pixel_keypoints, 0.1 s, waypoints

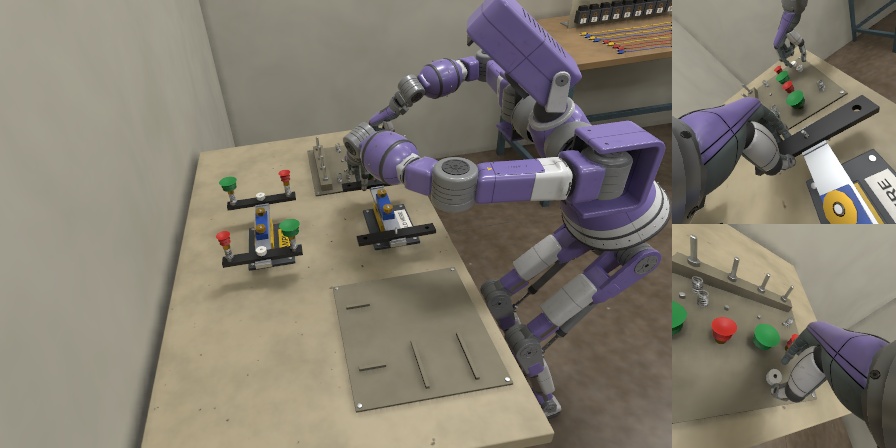R 158 -284 1655, 10 79 60, -92 -15 35, 22, tips 15 21 124, 15 72 125, 6 43 74, -10 41 66. L 79 -121 1391, 10 79 61, 17 59 -79, 24, tips 15 -28 124, 24 -67 125, 6 -67 125, -10 -43 56. Base. Camera 825, -9 -79 -60

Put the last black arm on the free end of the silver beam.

R542330500551379499537377501t500499500i500500500m500500500r500500500 L523385501526442505525435497t504468487i497519493m499516494r500500500 B500500500
